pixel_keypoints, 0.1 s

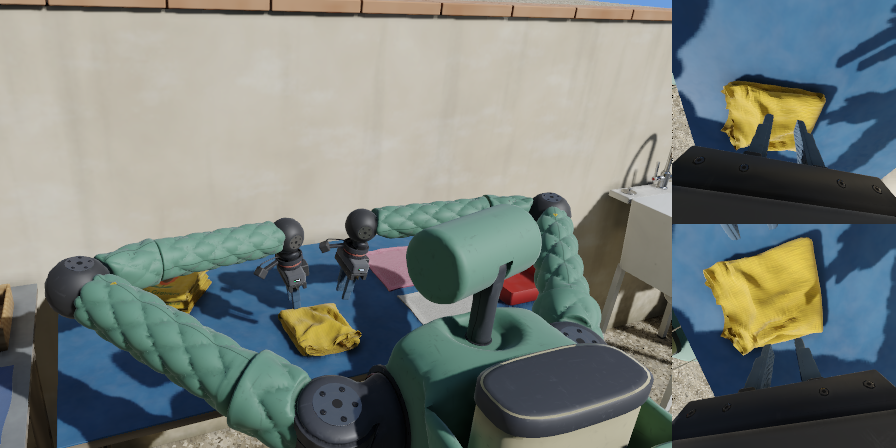R 20 185 1569, -23 87 43, -38 -49 79, 30. L -112 202 1515, 5 84 54, -38 -49 79, 30. Base. Camera 1736, 5 -91 -41

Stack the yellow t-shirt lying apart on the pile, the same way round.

R509534526505598519498586520 L448548527451597520455612520 B500500500
